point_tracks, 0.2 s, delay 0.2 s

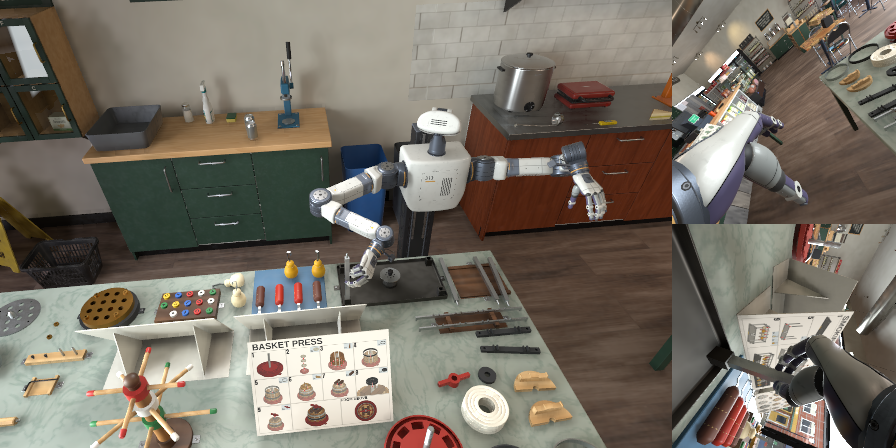R 49 216 1561, -85 48 23, 13 61 -78, 11, tips 15 35 124, 24 61 125, 5 61 125, -10 43 56, -20 39 54. L 910 -48 1511, 7 91 40, -17 -38 91, 96, tips 15 12 123, 21 -106 124, 4 -106 125, -13 -107 122, -28 -104 102. Base. Camera 1274, -3 -78 -62
0: (375.0, 265.2, 1.533)
1: (347.1, 276.6, 1.573)
2: (348.3, 282.3, 1.549)
3: (0.015, 0.035, 0.124)
4: (0.024, 0.061, 0.125)
5: (0.005, 0.061, 0.125)
6: (-0.010, 0.043, 0.056)
7: (-0.020, 0.039, 0.054)
10: (586.0, 179.2, 1.463)
11: (569.7, 204.8, 1.563)
12: (592.1, 215.9, 1.458)
13: (0.015, 0.012, 0.123)
14: (0.021, -0.106, 0.124)
15: (0.004, -0.106, 0.125)
16: (-0.013, -0.107, 0.122)
17: (-0.028, -0.104, 0.102)
base: (0.000, 0.000, 0.000)

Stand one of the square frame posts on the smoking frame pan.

0: (374.9, 266.0, 1.535)
1: (347.3, 278.3, 1.571)
2: (348.1, 282.0, 1.555)
3: (0.016, 0.041, 0.122)
4: (0.024, 0.058, 0.124)
5: (0.005, 0.058, 0.124)
6: (-0.010, 0.043, 0.055)
7: (-0.020, 0.039, 0.055)
10: (586.1, 179.2, 1.463)
11: (569.8, 204.8, 1.564)
12: (592.2, 215.9, 1.458)
